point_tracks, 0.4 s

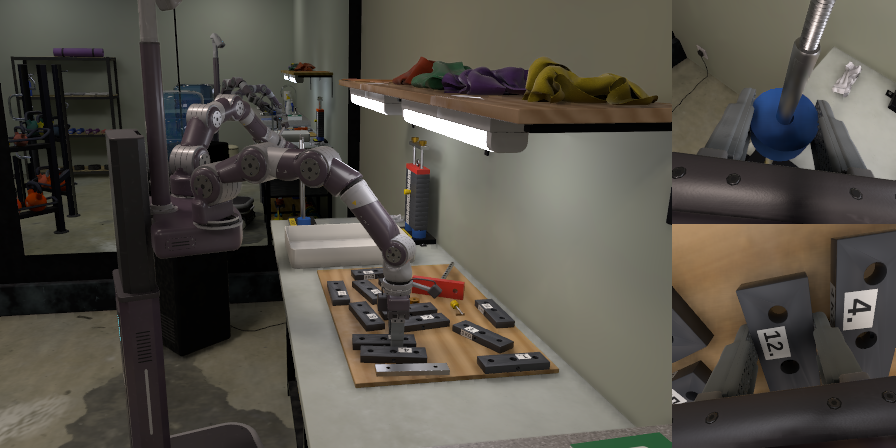R 143 276 1410, -1 96 27, 0 27 -96, 50. L -142 -276 2471, 67 34 66, 62 22 -75, 51. Base. Camera 662, 0 -97 -26
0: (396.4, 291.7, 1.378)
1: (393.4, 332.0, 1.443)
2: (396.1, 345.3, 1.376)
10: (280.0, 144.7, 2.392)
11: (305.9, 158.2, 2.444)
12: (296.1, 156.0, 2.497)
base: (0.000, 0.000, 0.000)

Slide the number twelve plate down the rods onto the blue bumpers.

0: (396.7, 287.4, 1.375)
1: (393.8, 328.8, 1.436)
2: (396.1, 340.1, 1.378)
10: (280.5, 174.9, 2.422)
11: (305.4, 187.4, 2.478)
12: (297.1, 185.0, 2.524)
